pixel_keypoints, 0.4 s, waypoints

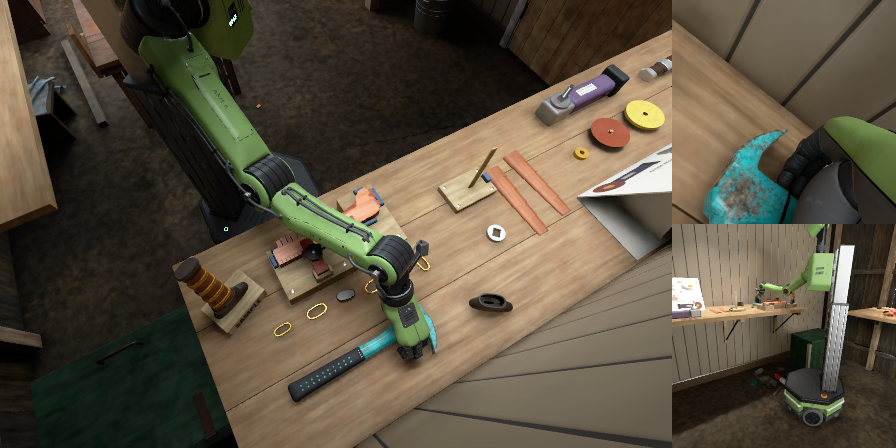R 141 220 765, -7 41 91, 48 81 -33, 52, tips 15 13 124, 21 80 125, 4 81 125, -13 81 122. Base. Camera 1623, -1 -43 -90

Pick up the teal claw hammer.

R581639501557634499573674503t500505500i500495500m500494500r500494500 B500500500
